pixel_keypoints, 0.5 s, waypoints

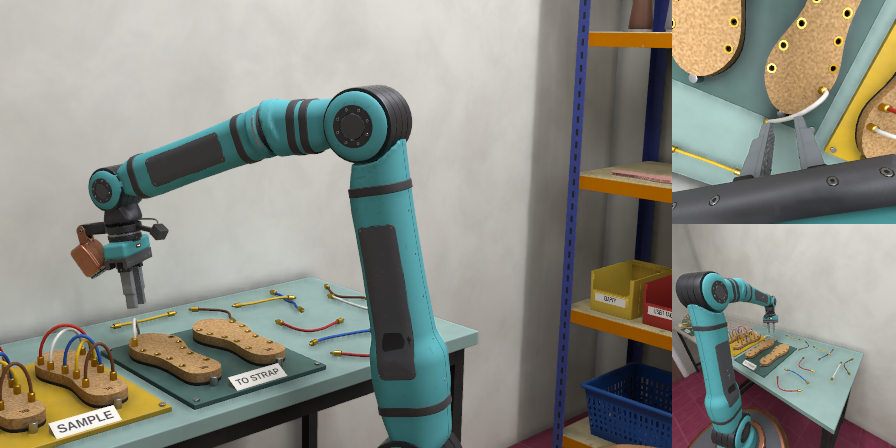R -391 149 1777, 13 98 14, -22 17 -96, 24. Camera 627, 1 -98 -21

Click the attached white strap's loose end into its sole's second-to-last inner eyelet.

R301524512313610510292614523
